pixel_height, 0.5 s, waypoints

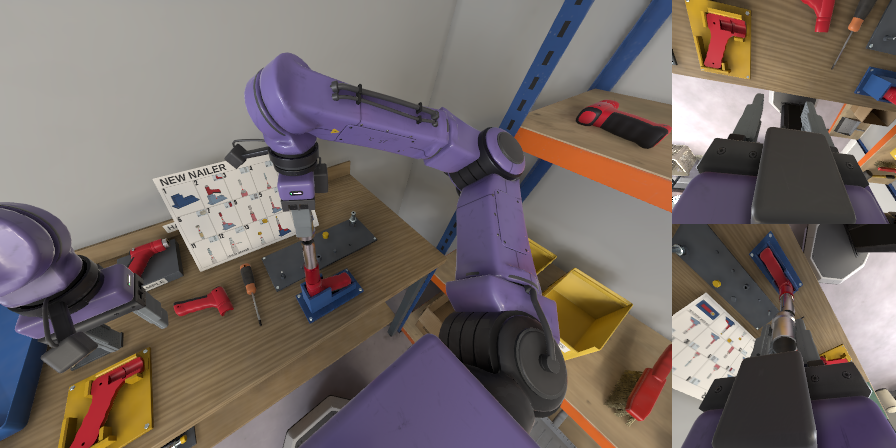R -60 299 293, 0 100 1, 9 1 -100, 32. L -315 370 127, -2 100 1, 85 1 52, 56. Base. Head -34 46. Camera 622, 0 72 69, 100 0 0

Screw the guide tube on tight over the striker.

R306238282499497500468 L136327252 E500500
